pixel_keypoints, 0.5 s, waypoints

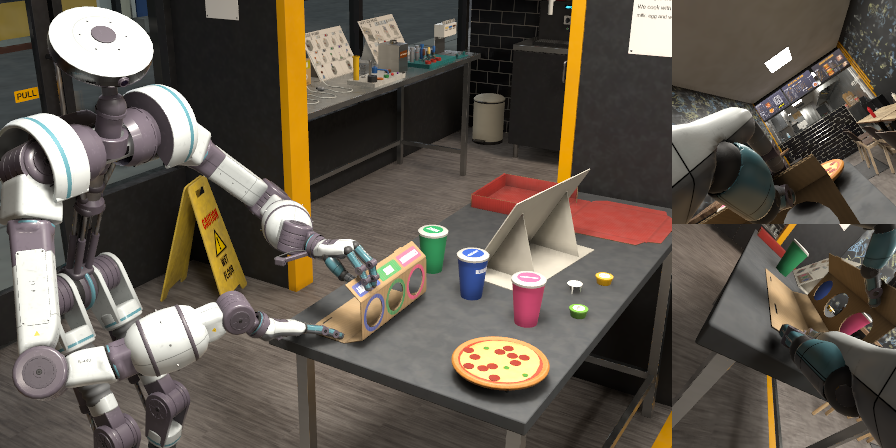R -96 358 2068, 27 90 33, 79 -41 45, 36, tips 72 128 92, 37 178 119, 6 190 125. L 75 154 2063, 61 78 -14, -55 54 64, 0, tips 21 -48 152, 28 -65 154, 6 -66 154. Base. Camera 1878, -2 -93 -37

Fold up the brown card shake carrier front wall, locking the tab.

R449655503454724502467714499t501500500i501481517m501497503 L533537471548604485554602484t505470486i500524489m501510495 B500500500
